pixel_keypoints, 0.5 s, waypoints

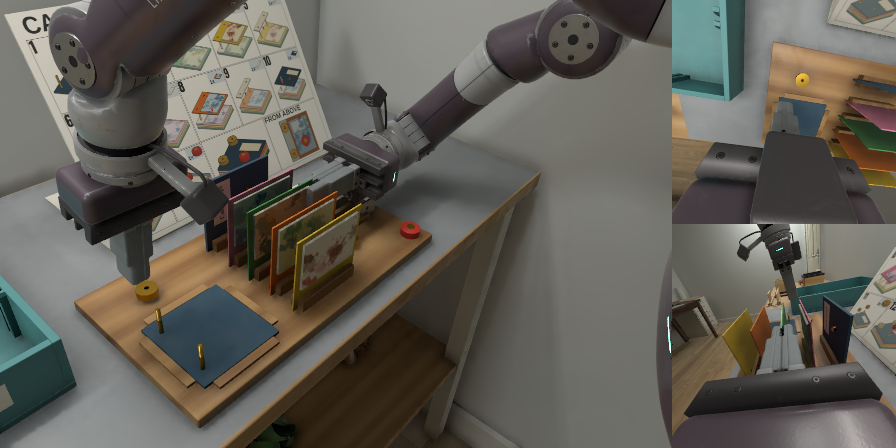R -30 -38 656, -65 42 -64, -76 -43 49, 4. L -197 40 520, -18 74 65, 66 -40 64, 0. Base. Camera 450, 7 -81 -59

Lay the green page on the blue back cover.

R536370473482421472470412469 L289412500 B500500500
